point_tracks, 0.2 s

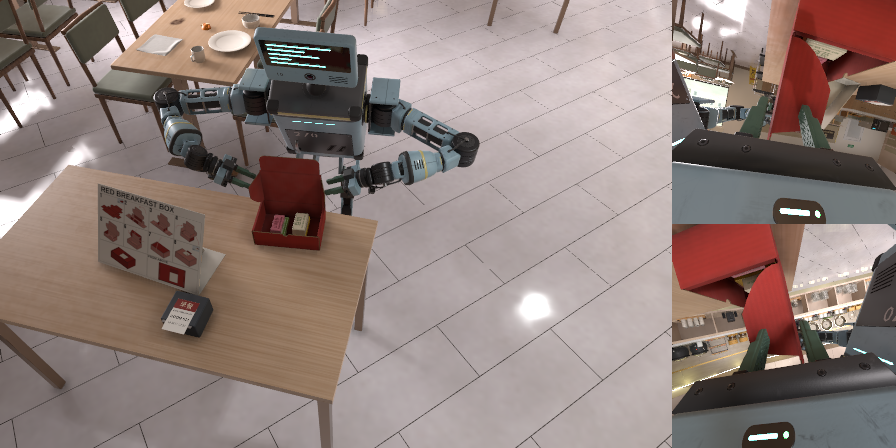R -314 -158 1757, 89 37 26, 14 -77 63, 44. L -25 -135 1735, -89 19 41, -13 76 -64, 44. Base. Camera 1410, 0 -66 -76
0: (218.4, 166.8, 1.725)
1: (247.3, 186.3, 1.737)
2: (251.7, 173.9, 1.776)
10: (358.3, 178.3, 1.685)
11: (327.0, 192.2, 1.714)
12: (329.4, 179.7, 1.755)
base: (0.000, 0.000, 0.000)

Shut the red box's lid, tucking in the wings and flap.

0: (225.9, 168.7, 1.719)
1: (254.8, 188.4, 1.731)
2: (259.1, 175.6, 1.771)
10: (348.0, 177.8, 1.687)
11: (317.0, 191.3, 1.718)
12: (319.3, 179.9, 1.754)
